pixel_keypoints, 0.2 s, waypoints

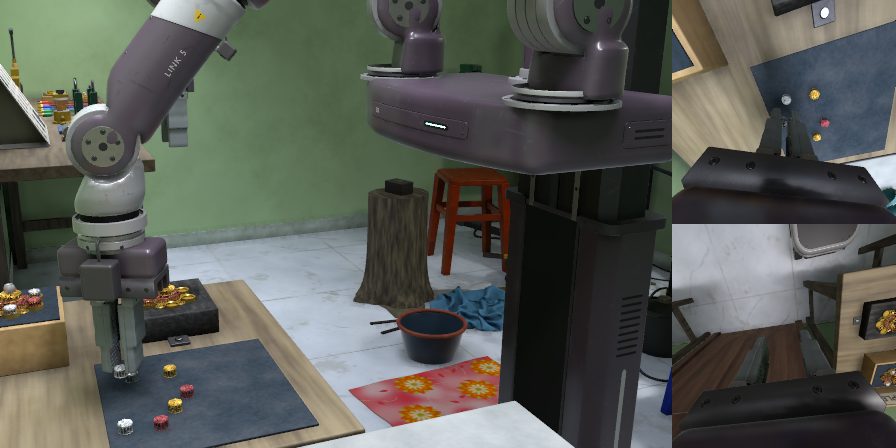R -254 -138 1181, -1 96 27, 40 25 -88, 45. L -219 136 770, 1 96 27, 100 2 -8, 13. Base. Camera 1180, 0 -96 -27

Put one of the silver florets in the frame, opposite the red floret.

R335252500 L286487527308652524283649527 B500500500
